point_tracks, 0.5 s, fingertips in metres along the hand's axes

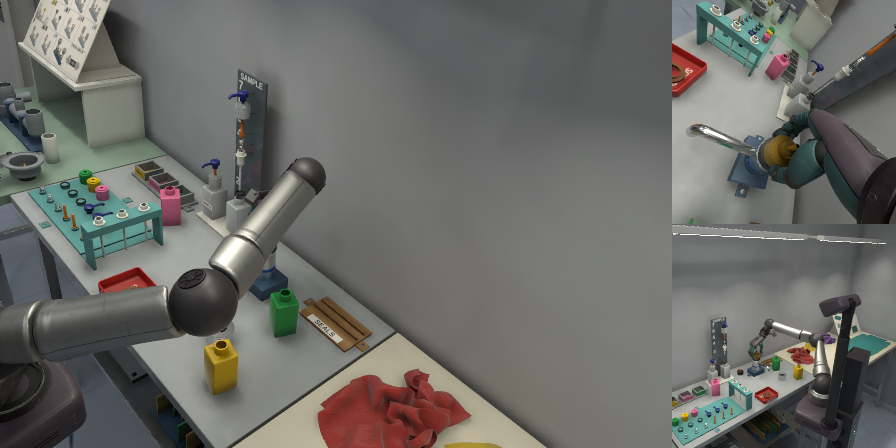R -161 26 1208, -13 83 55, -57 -51 64, 44, tips 15 17 124, 24 75 125, 6 76 125, -10 41 58, -21 40 53. Base. Camera 857, 13 -82 -55
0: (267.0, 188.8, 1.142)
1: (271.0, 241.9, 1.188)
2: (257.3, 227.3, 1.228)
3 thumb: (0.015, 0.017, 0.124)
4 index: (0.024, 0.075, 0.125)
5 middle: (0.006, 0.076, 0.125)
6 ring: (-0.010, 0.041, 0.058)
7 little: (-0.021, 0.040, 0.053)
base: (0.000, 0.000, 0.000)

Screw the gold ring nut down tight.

0: (267.3, 189.3, 1.144)
1: (256.7, 239.3, 1.191)
2: (270.5, 230.4, 1.227)
3 thumb: (0.015, 0.033, 0.122)
4 index: (0.023, 0.069, 0.124)
5 middle: (0.006, 0.069, 0.123)
6 ring: (-0.011, 0.042, 0.056)
7 little: (-0.022, 0.042, 0.051)
